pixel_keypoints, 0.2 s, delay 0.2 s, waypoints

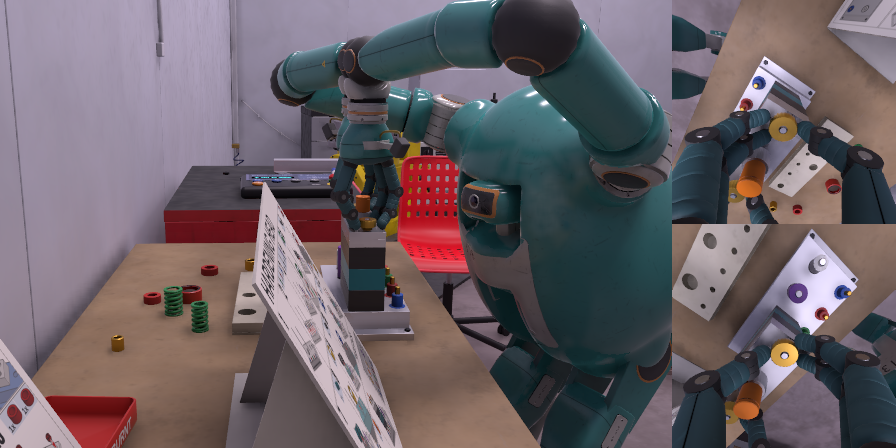R 38 -33 1168, -1 97 23, 68 -16 71, 23, tips 0 -22 145, 12 18 145, -12 20 146. L 46 -7 1063, -1 97 23, -82 13 -56, 25, tips 0 21 145, 12 -22 146, -12 -20 146. Base. Camera 414, 1 -97 -22

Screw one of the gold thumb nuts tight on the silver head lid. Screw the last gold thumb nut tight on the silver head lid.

R523362500519471505524467496t500520492i500486496m500484495 L530373499525493503533489496t500479492i500516495m500516494 B500500500
